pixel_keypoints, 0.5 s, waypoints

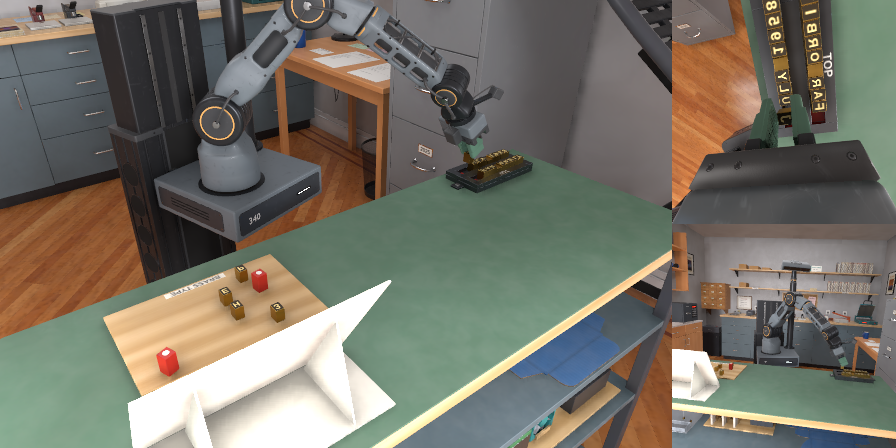R 321 -181 1273, 41 59 69, 58 41 -70, 19. Base. Camera 1442, -2 -86 -51

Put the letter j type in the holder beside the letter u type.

R621341508630393502637398512 B500500500
